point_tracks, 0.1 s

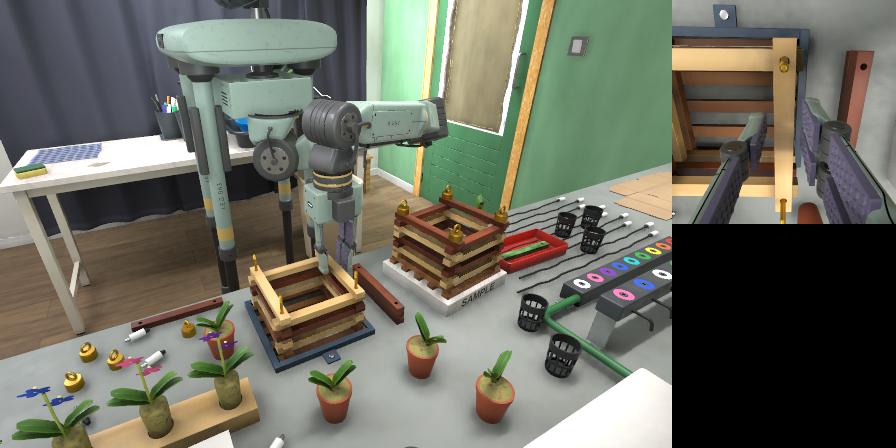R -4 66 678, 1 89 46, 88 -22 42, 28. Base. Camera 471, -1 -89 -46
0: (332.0, 198.7, 0.623)
1: (320.9, 262.9, 0.668)
2: (344.4, 255.9, 0.688)
base: (0.000, 0.000, 0.000)

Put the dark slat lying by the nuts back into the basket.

0: (331.9, 193.7, 0.619)
1: (320.7, 258.6, 0.663)
2: (344.4, 251.7, 0.684)
